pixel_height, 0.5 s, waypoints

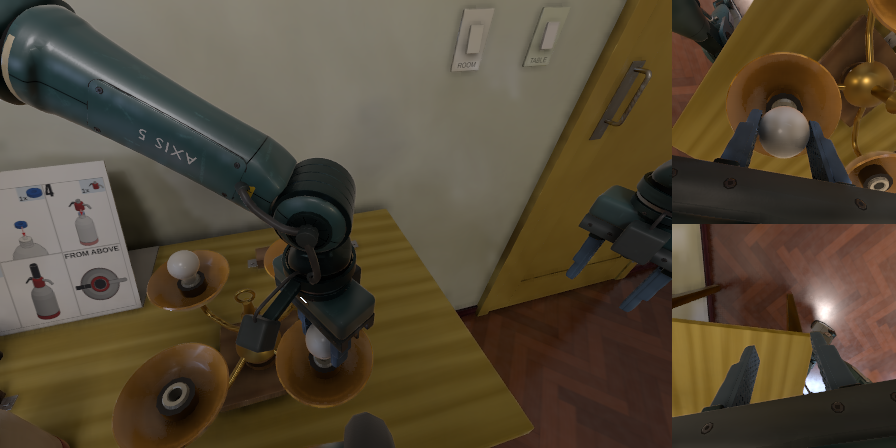R 353 313 257, 0 100 1, 57 1 -82, 54. L -15 352 200, 1 100 0, -68 0 74, 45. Base. Camera 528, 0 63 77, 100 0 0

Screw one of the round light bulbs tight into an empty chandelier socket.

R601283215 L323339175501637500497 B500500500
